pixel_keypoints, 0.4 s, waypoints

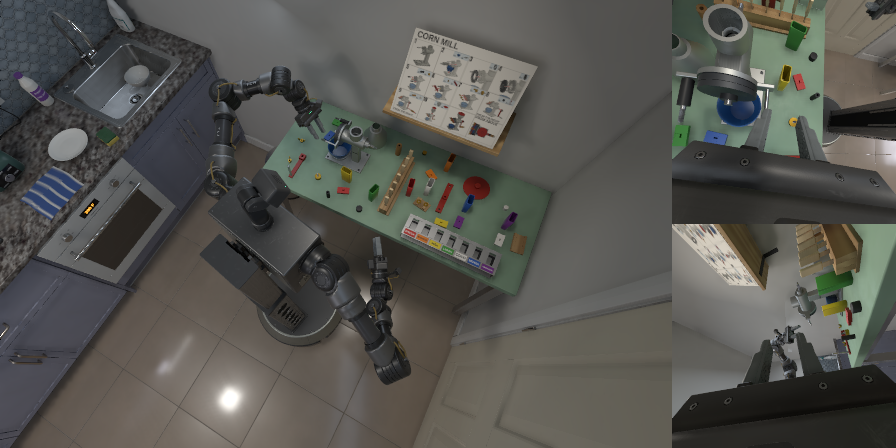R 166 67 1426, -8 -99 14, -10 15 98, 34. L -73 -395 1514, 46 66 60, -58 73 -36, 35. Base. Camera 1489, -5 -38 -92

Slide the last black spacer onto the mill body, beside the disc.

L480390490484424511488408512 B500500500
